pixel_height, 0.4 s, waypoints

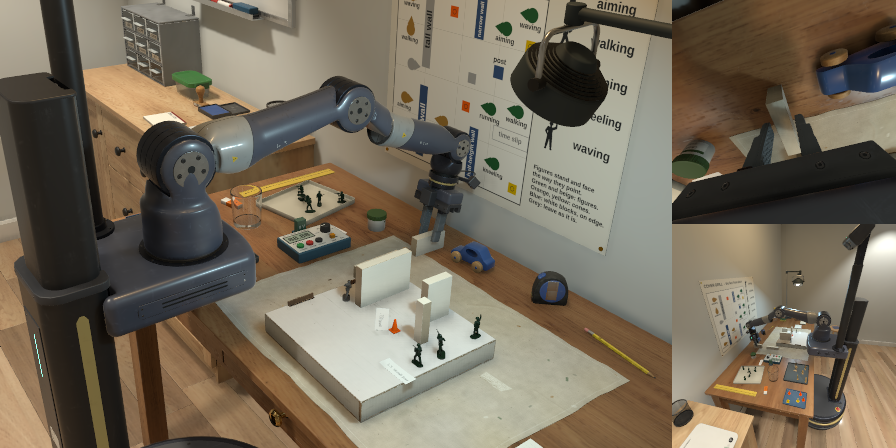R 237 817 1563, -17 98 -13, 59 -1 -81, 32. Base. Camera 861, 1 45 89, 100 -2 0

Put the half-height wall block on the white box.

R427238032500500500500
